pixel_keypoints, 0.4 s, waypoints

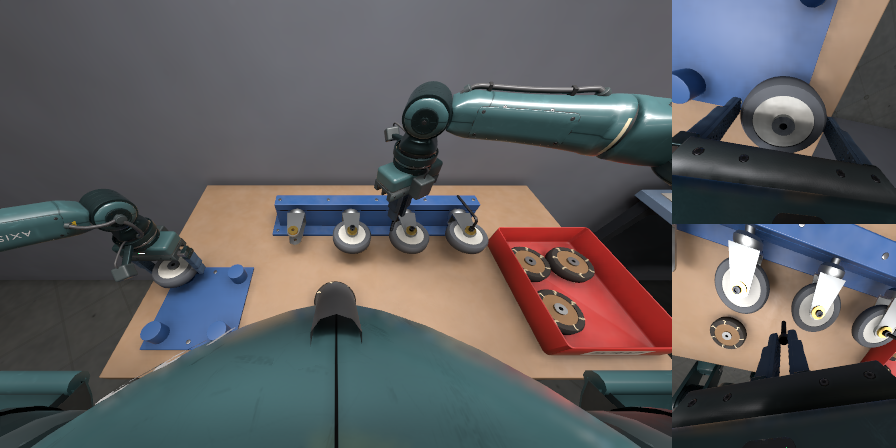R 130 -26 477, 0 64 77, 87 -38 31, 12. L -394 109 552, 1 64 77, -100 1 1, 110. Base. Head 0 50. Camera 550, 0 -64 -77

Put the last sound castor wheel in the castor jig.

R574409500556483504563478496 L308522500319564500361564500 E501500
